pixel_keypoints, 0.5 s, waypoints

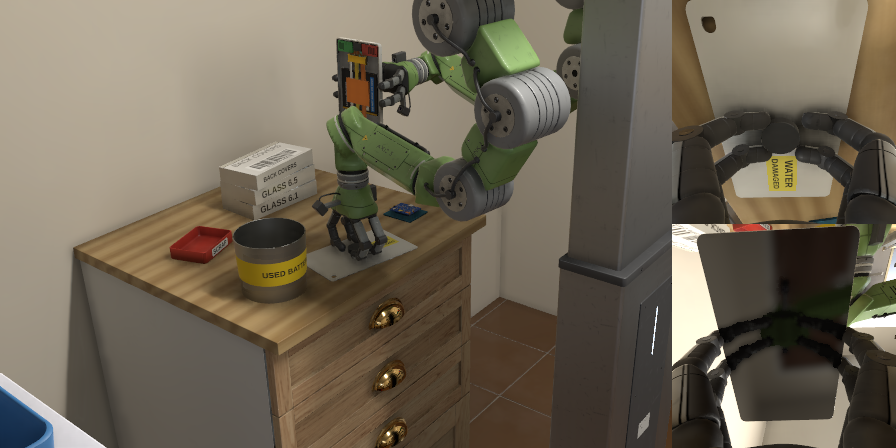R 53 -281 1754, -73 34 -60, 68 24 -69, 119, tips 18 -69 147, 18 66 147, -18 67 147, -18 -67 148. L 41 60 1638, 5 91 41, -55 -32 77, 28, tips 19 23 128, 18 -20 126, -18 -19 126, -18 19 126. Base. Camera 1628, -6 -91 -41

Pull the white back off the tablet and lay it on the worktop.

R563279500504293497545305503t500555498i500415478m501412477r501584482 L517461500517543494523547507t500489499i500514497m500513498r500487498 B500500500
